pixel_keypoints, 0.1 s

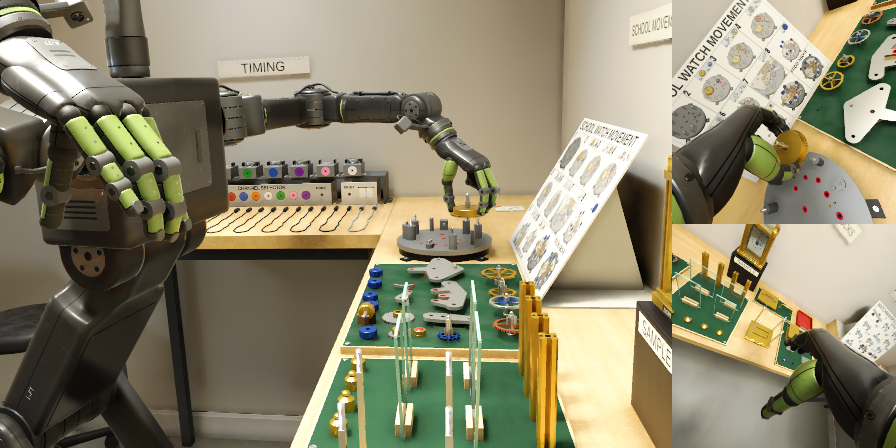R -173 -5 483, 5 98 22, 93 3 -36, 96, tips 15 -12 123, 21 106 124, 4 106 125, -13 107 122, -28 104 102. L 260 -35 1241, 7 98 19, -77 -6 63, 51, tips 15 -13 124, 23 -79 126, 6 -80 126, -10 -43 56, -22 -42 51. Base. Camera 344, -5 -98 -21

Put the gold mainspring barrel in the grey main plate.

R255248499218486499339492499 L617379541607465536631467544t501480497i499511499m500511498r500500500l501501501 B500500500
